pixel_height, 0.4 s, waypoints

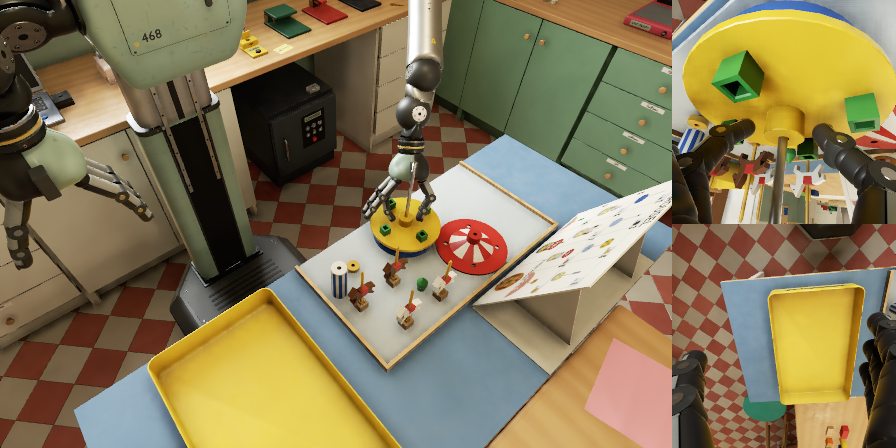R -337 415 356, 0 100 0, 78 0 62, 126, tips 0 -75 145, 23 74 147, 0 74 147, -23 74 147. L 154 741 668, -3 85 -52, 100 5 3, 47, tips 0 33 145, 23 -94 136, 0 -32 147, -23 -94 136. Base. Camera 811, -1 76 65, 100 2 0

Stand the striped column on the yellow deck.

R082227397500500500500t500500500i500500500m500500500r500500500 L405206085500500500502t500501500i500492494m500499500r500492493 B500501500
